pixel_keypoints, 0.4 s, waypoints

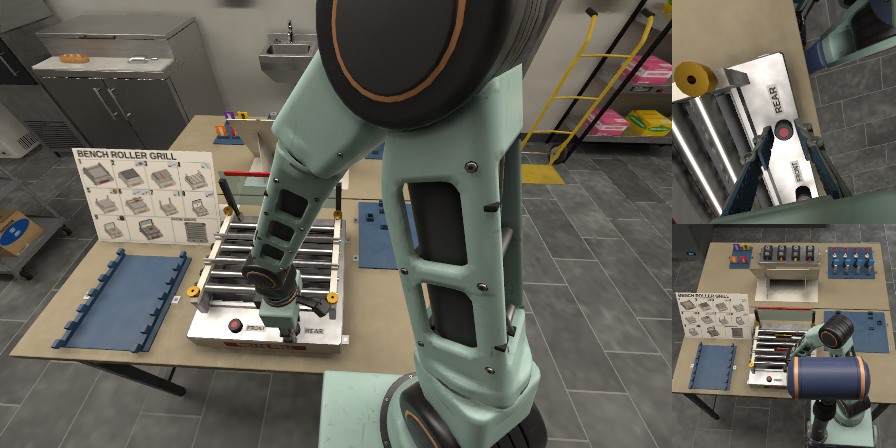R -102 240 626, 0 65 76, -5 76 -65, 38. Base. Head 3 50. Camera 717, 0 -65 -76

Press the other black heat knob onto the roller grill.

R447609459 B500500500
